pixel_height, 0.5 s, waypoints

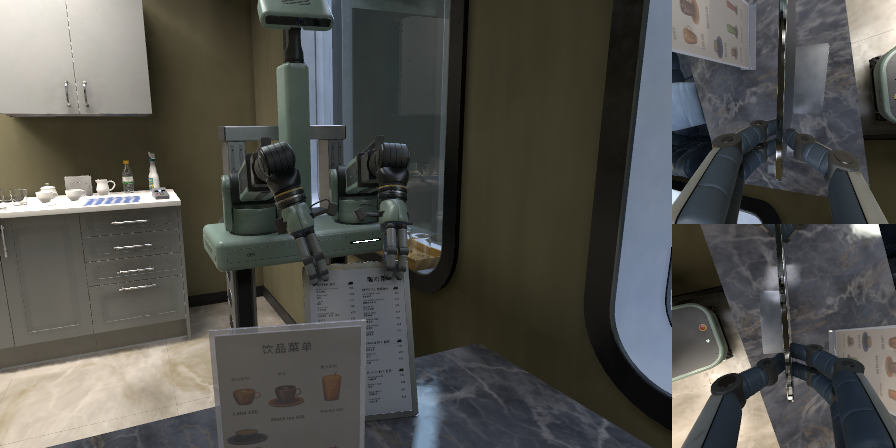R -39 283 873, 32 93 -18, 13 -23 -97, 0, tips 0 -3 142, 12 11 144, -12 12 145. L 111 284 893, -4 92 -40, -13 39 91, 0, tips 0 7 144, 12 -7 146, -12 -6 146. Camera 557, 0 20 98, 100 1 0

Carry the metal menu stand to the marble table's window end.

R319265295485499499500t500524482i500480491m500479489 L394261294485499498500t500471480i500524487m500523487
